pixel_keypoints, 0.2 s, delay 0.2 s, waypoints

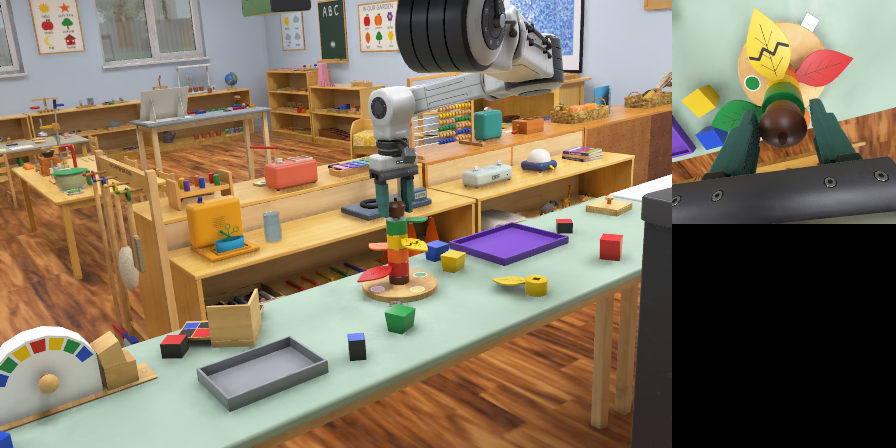R 130 -33 1432, 7 96 28, -88 19 -43, 50. Base. Camera 1368, -7 -96 -28

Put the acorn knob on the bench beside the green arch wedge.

R556394501573472498544479503 B500501500
